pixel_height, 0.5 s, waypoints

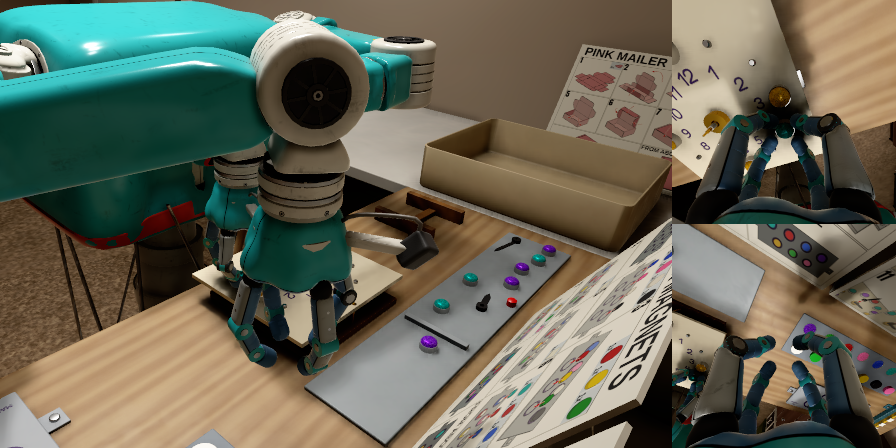R -18 285 337, -1 100 0, -84 -1 -54, 31, tips 0 -22 123, 22 0 123, 0 22 123, -22 0 123. L -96 364 566, 1 100 0, -32 0 -95, 24, tips 0 18 123, 17 0 123, 0 -19 123, -21 0 123. Base. Camera 419, 3 46 89, 100 -6 0

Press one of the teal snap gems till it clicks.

R292342135500500499499t500500500i499500500m500500500r500500500 L242265063500500500496t500496500i497500501m500503500r504500500 B500500500
